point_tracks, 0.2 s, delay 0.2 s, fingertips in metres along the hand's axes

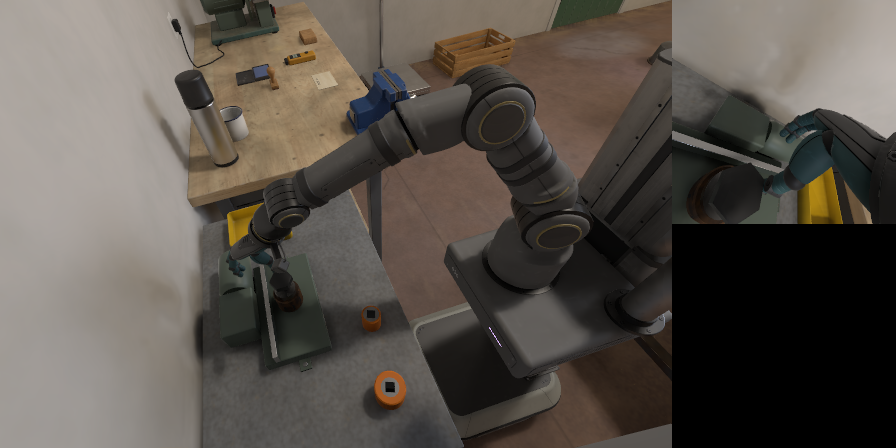R -163 97 659, 11 64 76, -99 -1 15, 60, tips 8 1 104, 18 74 106, 4 74 106. Base. Camera 672, -11 -64 -76
0: (234.8, 234.3, 0.568)
1: (274.1, 271.0, 0.653)
2: (236.7, 269.9, 0.665)
3 thumb: (0.008, 0.001, 0.104)
4 index: (0.018, 0.074, 0.106)
5 middle: (0.004, 0.074, 0.106)
base: (0.000, 0.000, 0.000)

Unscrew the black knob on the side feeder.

0: (243.1, 250.4, 0.542)
1: (280.7, 288.5, 0.625)
2: (245.6, 283.2, 0.641)
3 thumb: (0.013, 0.007, 0.105)
5 middle: (0.004, 0.073, 0.106)
